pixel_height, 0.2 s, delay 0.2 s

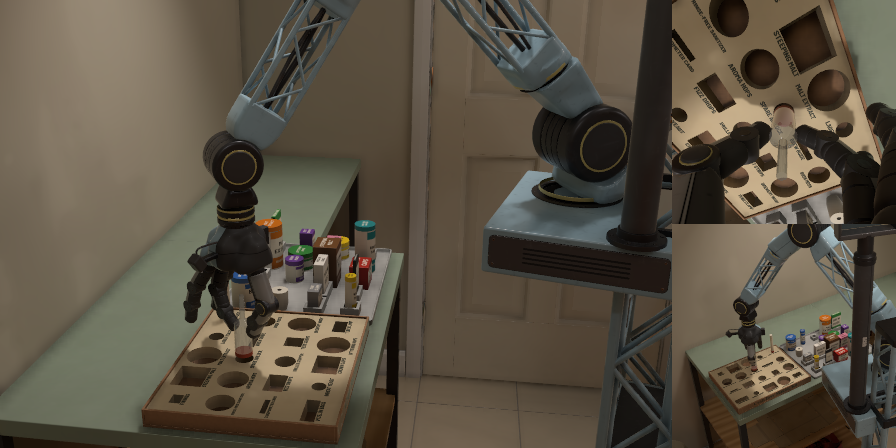R -161 621 1225, 0 100 0, -77 0 64, 24, tips 0 -26 175, 30 94 176, 0 22 177, -30 95 176. Camera 717, 0 34 94, 100 1 0

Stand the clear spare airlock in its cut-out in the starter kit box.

R241323091500500500486t500507498i500500500m500489496r500500500
